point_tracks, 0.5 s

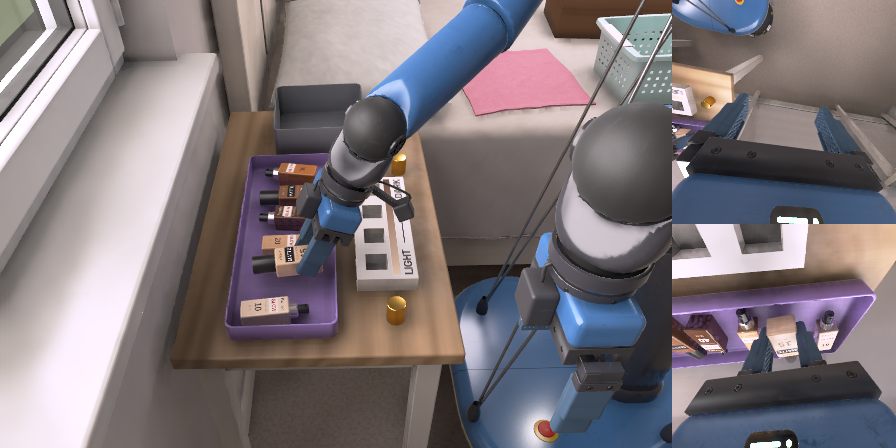R -41 46 803, -39 72 58, 13 66 -74, 34. L 193 126 503, 2 74 68, 1 68 -74, 94. Base. Camera 626, -2 -74 -67
0: (339.5, 192.2, 0.734)
1: (304.2, 242.1, 0.823)
2: (307.8, 269.0, 0.783)
10: (589.5, 273.8, 0.422)
11: (571.9, 424.8, 0.461)
12: (533.9, 314.0, 0.545)
base: (0.000, 0.000, 0.000)

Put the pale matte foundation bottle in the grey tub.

0: (343.7, 117.7, 0.749)
1: (310.0, 181.3, 0.827)
2: (311.0, 189.8, 0.812)
10: (590.1, 273.0, 0.422)
11: (572.4, 424.1, 0.461)
12: (534.2, 313.5, 0.545)
